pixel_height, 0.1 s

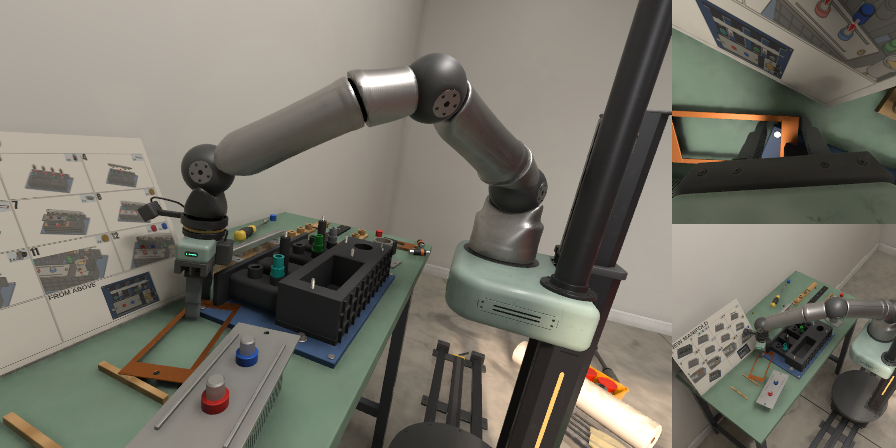R -199 294 503, -6 100 -1, -8 1 100, 48. Base. Camera 311, 3 26 97, 99 -12 0

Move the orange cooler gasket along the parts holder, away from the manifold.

R198301017500500500460
